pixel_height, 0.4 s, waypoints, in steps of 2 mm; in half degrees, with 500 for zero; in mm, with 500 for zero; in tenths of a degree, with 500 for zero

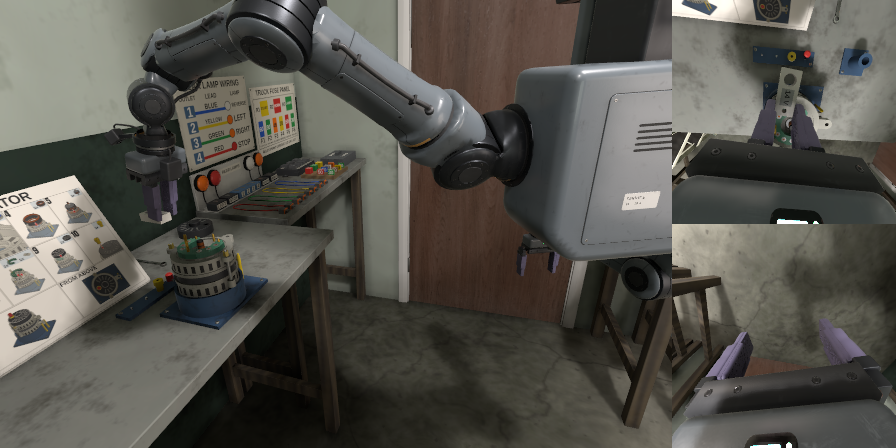R 616 643 1065, 0 100 0, -100 0 -6, 94. L -358 229 683, -19 98 10, 45 0 89, 25. Base. Camera 1288, -3 38 92, 100 7 0

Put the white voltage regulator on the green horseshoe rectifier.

R535268323 L169208530500465500475 B500500500
